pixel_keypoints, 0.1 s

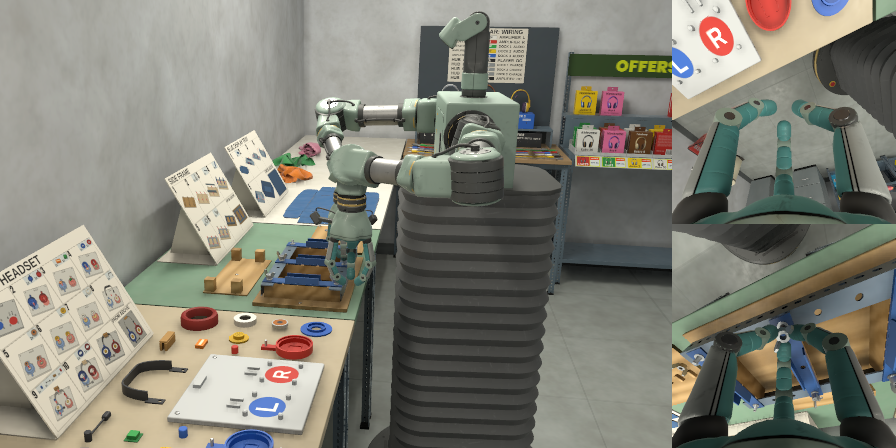R 21 84 1881, -1 96 29, -88 13 -46, 13, tips 0 -16 147, 13 7 147, -10 6 146. L 30 112 1411, -1 96 29, 6 -29 96, 21, tips 0 19 146, 16 -9 147, -16 -9 147. Base. Camera 702, 1 -96 -29

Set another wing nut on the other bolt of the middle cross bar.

R507484501509544499503545503t500504498i496497498m503498499 L514496500t500500501i500500500m500500500
